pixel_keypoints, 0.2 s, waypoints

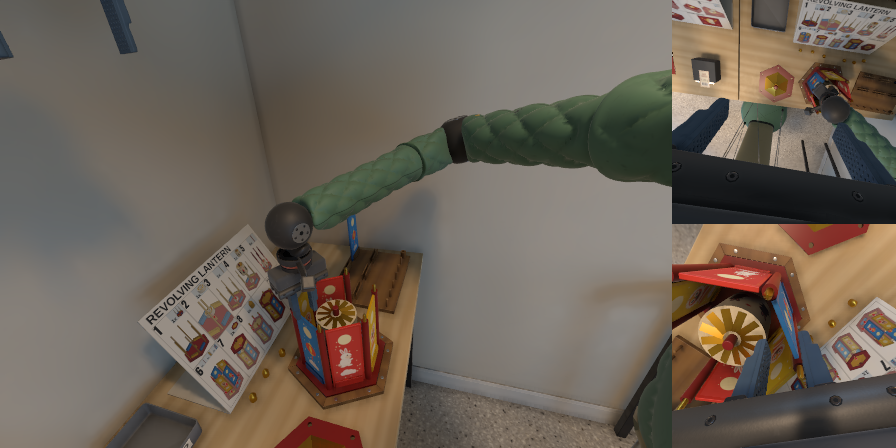R -67 184 670, 9 87 48, -82 34 -46, 30. L -269 -183 311, 10 87 48, 39 -47 79, 110. Base. Camera 710, -9 -87 -48

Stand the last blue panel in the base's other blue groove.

R462550515481611509459623519 L161078500293227500154229500 B500500500
